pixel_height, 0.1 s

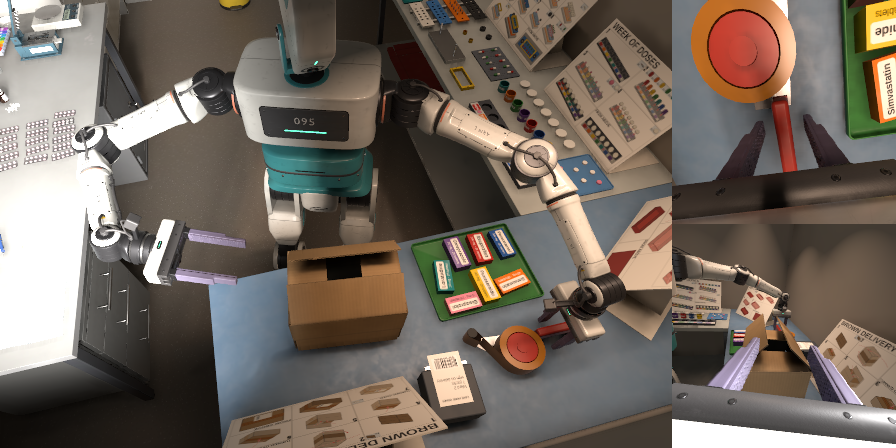R -219 780 411, 99 14 -9, -9 0 -100, 76. L 533 1064 352, 0 100 0, -22 0 98, 60. Base. Camera 1086, -1 84 54, 100 1 0

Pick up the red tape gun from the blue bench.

R235260306 L549331018500500500500 B500500500
